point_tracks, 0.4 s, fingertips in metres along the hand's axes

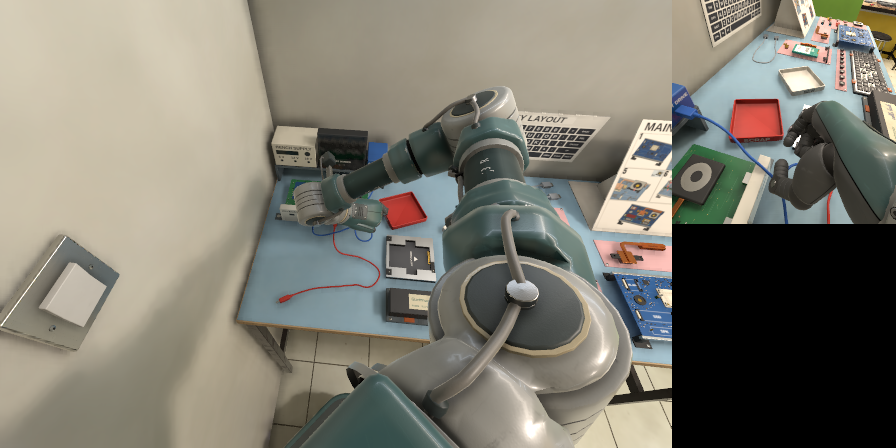R 78 -30 782, 10 8 99, 99 8 -11, 8, tips 17 30 107, 18 64 108, 7 44 74, -10 40 66, -22 39 59. Base. Head -42 55. Camera 718, 0 -57 -82
0: (365.1, 205.1, 0.663)
1: (359.7, 210.9, 0.783)
2: (370.6, 211.8, 0.780)
3 thumb: (0.017, 0.030, 0.107)
4 index: (0.018, 0.064, 0.108)
5 middle: (0.007, 0.044, 0.074)
6 ring: (-0.010, 0.040, 0.066)
7 little: (-0.022, 0.039, 0.059)
base: (0.000, 0.000, 0.000)
head: (-0.738, 0.960)

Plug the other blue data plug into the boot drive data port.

0: (361.7, 217.7, 0.661)
1: (356.7, 221.7, 0.782)
2: (367.8, 222.6, 0.779)
7 little: (-0.021, 0.039, 0.059)
